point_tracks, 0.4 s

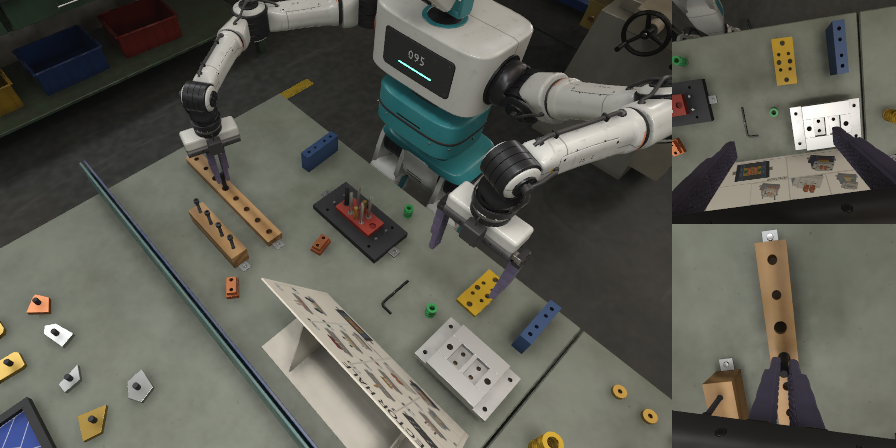R -298 -125 1204, -1 58 81, 89 -37 27, 11. L 234 75 833, -1 58 82, 67 61 -42, 128. Base. Camera 983, 1 -58 -82
0: (211.5, 142.1, 1.106)
1: (215.4, 177.3, 1.199)
2: (226.7, 173.2, 1.208)
10: (481.7, 226.6, 0.735)
11: (497.6, 291.7, 0.802)
12: (432.8, 239.0, 0.864)
base: (0.000, 0.000, 0.000)

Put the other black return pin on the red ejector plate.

0: (208.4, 127.8, 1.068)
1: (214.8, 164.6, 1.163)
2: (222.4, 162.0, 1.168)
10: (481.8, 226.6, 0.735)
11: (497.7, 291.7, 0.802)
12: (432.8, 239.0, 0.864)
